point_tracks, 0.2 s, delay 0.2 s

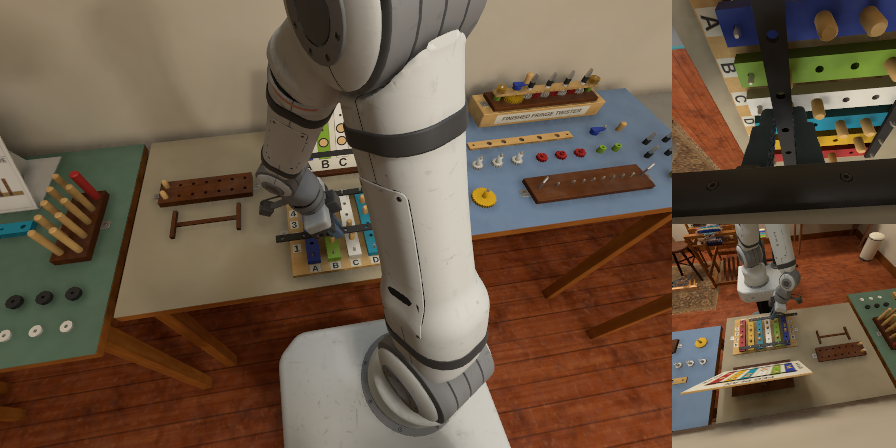R 1 11 720, 41 45 80, -16 -83 54, 15. Base. Camera 675, 0 -55 -83
0: (310.2, 200.4, 0.624)
1: (336.9, 234.5, 0.710)
2: (334.4, 221.3, 0.729)
base: (0.000, 0.000, 0.000)

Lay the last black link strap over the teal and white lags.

0: (344.6, 211.7, 0.622)
1: (367.0, 243.0, 0.710)
2: (364.4, 232.2, 0.725)
